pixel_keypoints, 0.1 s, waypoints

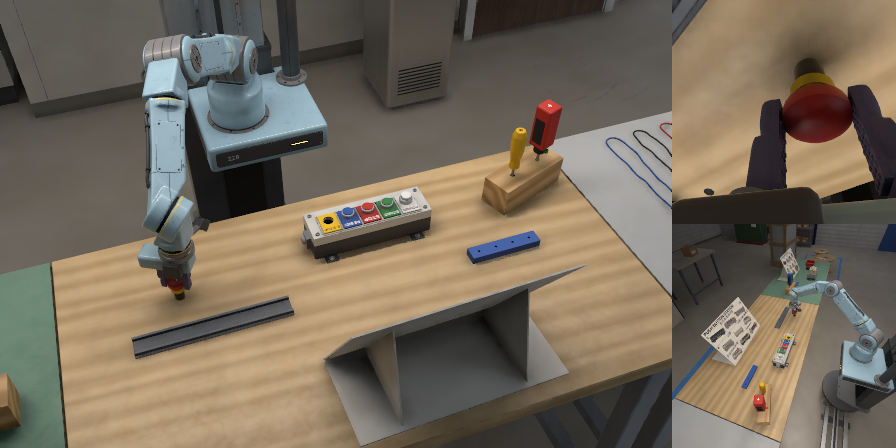R -306 119 1478, 1 71 71, -98 -11 14, 37. Base. Camera 1170, -2 -71 -70

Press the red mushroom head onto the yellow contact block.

R339525500359588500338583499 B500500500
